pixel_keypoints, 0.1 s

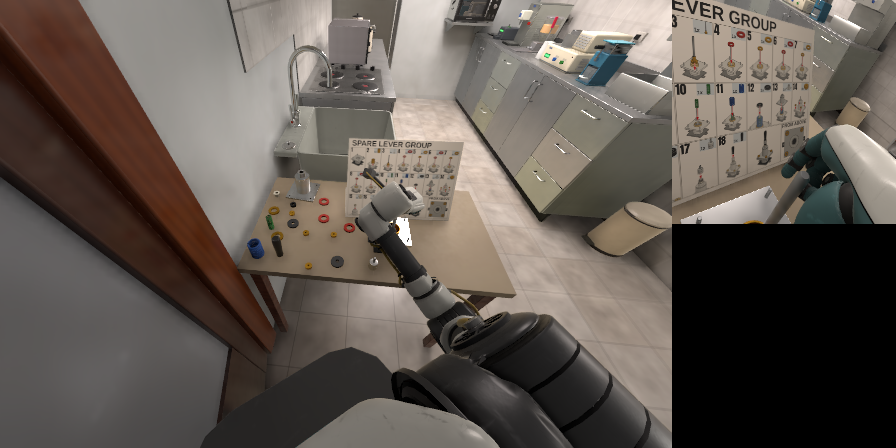R 199 -48 721, -3 37 93, 80 -55 24, 36, tips 15 12 124, 15 81 126, 6 44 78, -10 40 66, -22 40 59. Base. Head -29 46. Camera 672, 2 -67 -75

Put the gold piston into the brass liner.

R579447450559483459571471457t500499501i500500500m500500500r500500499l501500501 B500500500
